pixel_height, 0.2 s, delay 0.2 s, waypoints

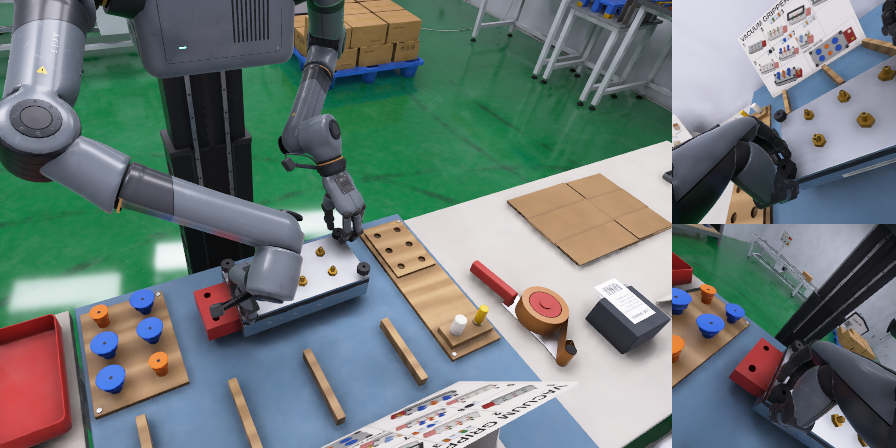R -104 719 524, 1 100 -1, -45 1 89, 30, tips 16 24 124, 26 70 125, 6 70 124, -13 40 67. L 70 719 747, -1 100 0, -66 -1 75, 31, tips 16 -23 124, 26 -70 125, 6 -70 124, -13 -40 67. Base. Camera 821, 6 68 73, 100 -9 0

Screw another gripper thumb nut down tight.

R246306101500419502490t500502500i500492500m500493500r500500500 L337230102500419499477t500493500i500505500m500508500r500500500 B500500500
